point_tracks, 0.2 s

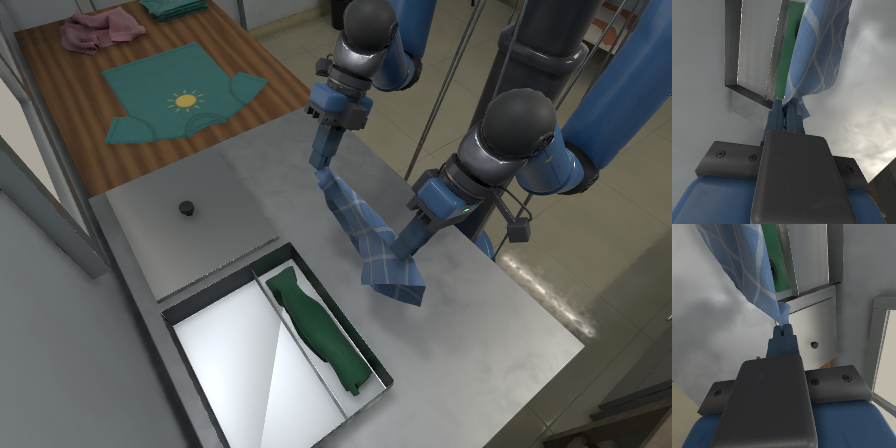R -27 -109 671, -34 80 48, -73 9 -67, 2. L 100 35 571, -47 66 58, 66 -17 73, 8. Base. Camera 729, 2 -58 -81
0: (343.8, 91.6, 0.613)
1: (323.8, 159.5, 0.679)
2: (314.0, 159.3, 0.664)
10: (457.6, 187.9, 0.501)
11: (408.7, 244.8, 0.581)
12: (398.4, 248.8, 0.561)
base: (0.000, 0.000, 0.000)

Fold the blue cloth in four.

0: (344.5, 105.9, 0.635)
1: (327.0, 169.7, 0.705)
2: (318.2, 170.2, 0.692)
10: (451.9, 199.1, 0.524)
11: (407.9, 253.0, 0.604)
12: (400.3, 256.4, 0.590)
